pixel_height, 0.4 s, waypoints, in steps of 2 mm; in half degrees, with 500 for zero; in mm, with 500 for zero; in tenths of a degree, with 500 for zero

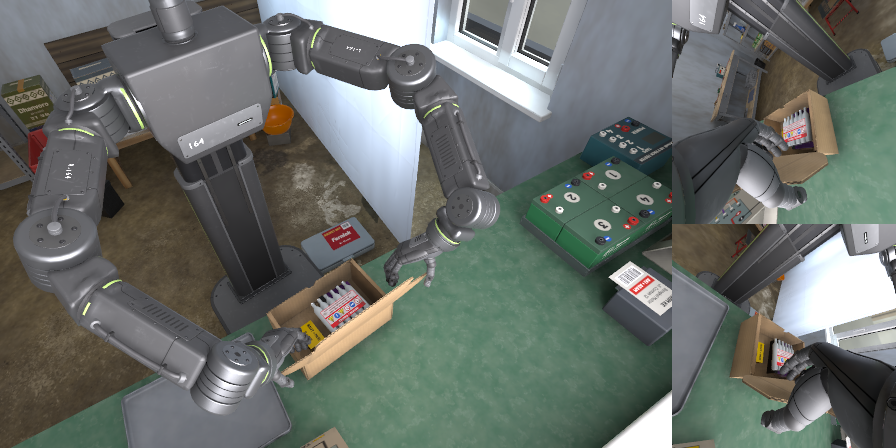R -131 679 265, 34 94 -8, 3 8 100, 50, tips 12 8 105, 18 71 105, 4 71 105, -11 71 102, -23 73 92. L 100 678 432, -3 94 -35, 95 -7 -29, 50, tips 13 -8 104, 18 -70 105, 3 -70 105, -10 -71 102, -23 -73 92. Base. Camera 1616, -6 75 65, 100 8 0

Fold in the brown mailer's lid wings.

R291357469510535504501t500500500i500501500m500500500r500500500l500501500 L405276470507465508501t500500500i500500500m500500500r500500500l500500500 B500500500
